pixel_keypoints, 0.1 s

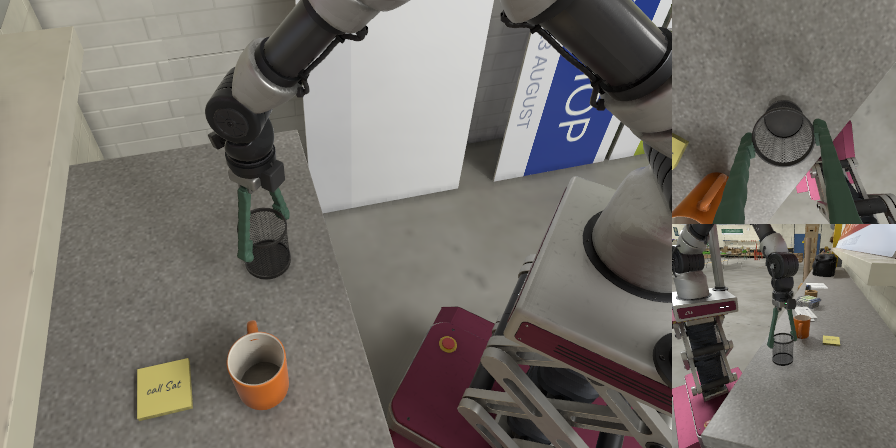R -119 14 836, 0 63 77, 52 -66 55, 87. Camera 1516, 0 -64 -77

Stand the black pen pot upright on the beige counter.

R417423485407532489444471486
